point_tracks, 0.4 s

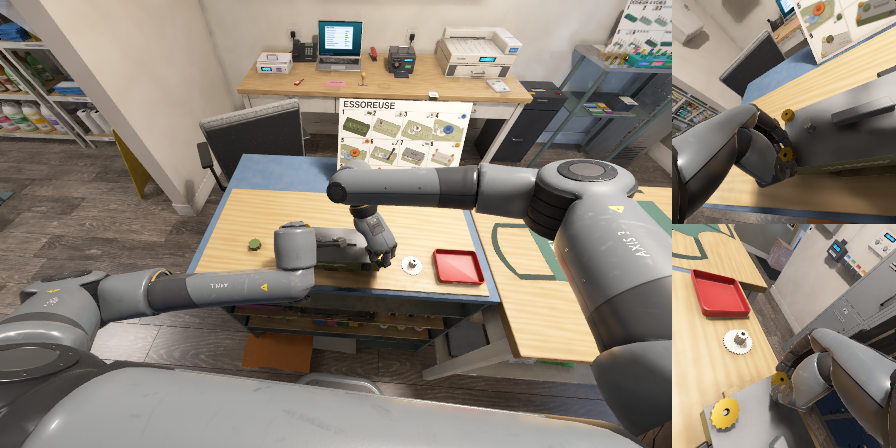R 110 80 638, 0 60 80, 52 68 -52, 18, tips 17 28 123, 25 63 125, 6 62 124, -14 43 56. L -91 71 647, 0 60 80, 33 76 -56, 18, tips 17 -28 123, 25 -63 125, 6 -63 125, -13 -42 57. Base. Head 6 53. Camera 643, 0 -60 -80
0: (383.9, 226.1, 0.543)
1: (372.3, 247.7, 0.648)
2: (381.2, 258.5, 0.628)
3: (0.017, 0.028, 0.123)
4: (0.025, 0.063, 0.125)
5: (0.006, 0.062, 0.124)
6: (-0.014, 0.043, 0.056)
10: (295.2, 222.5, 0.551)
11: (302.9, 255.2, 0.636)
12: (299.4, 243.6, 0.658)
13: (0.017, -0.028, 0.123)
14: (0.025, -0.063, 0.125)
15: (0.006, -0.063, 0.125)
16: (-0.013, -0.042, 0.057)
base: (0.000, 0.000, 0.000)
head: (0.105, 0.927)

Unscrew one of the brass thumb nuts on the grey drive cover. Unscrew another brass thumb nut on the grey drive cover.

0: (384.0, 226.1, 0.542)
1: (372.8, 246.4, 0.650)
2: (381.0, 259.8, 0.626)
3: (0.017, 0.024, 0.124)
4: (0.025, 0.067, 0.125)
5: (0.006, 0.066, 0.124)
10: (294.8, 223.0, 0.550)
11: (301.6, 256.9, 0.633)
12: (299.9, 242.8, 0.659)
13: (0.017, -0.025, 0.123)
14: (0.025, -0.067, 0.125)
15: (0.006, -0.067, 0.125)
